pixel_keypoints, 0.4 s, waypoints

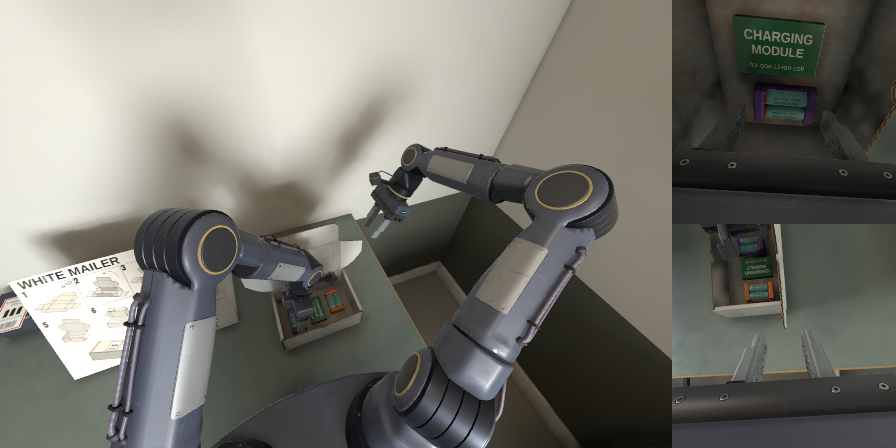R 100 12 741, -46 74 50, -35 -67 66, 37. L -114 262 762, -18 72 68, 35 69 -64, 80. Base. Camera 788, 0 -68 -74

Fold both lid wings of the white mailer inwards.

L444579379453642394445593404 B499499500
